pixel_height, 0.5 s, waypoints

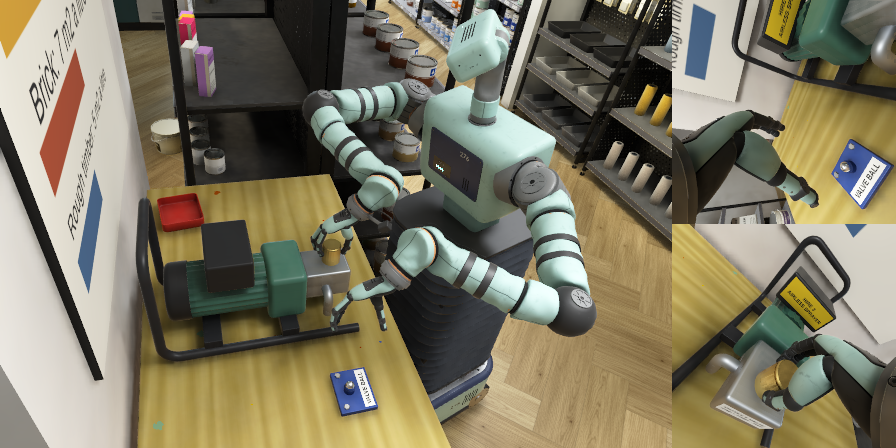R 52 787 863, -1 100 -1, -100 -1 -9, 40, tips 13 14 104, 20 65 105, 6 69 105. L 105 781 638, -4 92 -38, 99 8 9, 81, tips 13 10 103, 20 -89 104, 6 -90 105. Base. Camera 963, 5 63 77, 100 -7 0

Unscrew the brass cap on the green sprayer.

R332249175501484499482t501517497i499490498m499491498 L358324183500500500500t500500500i500500500m500500500
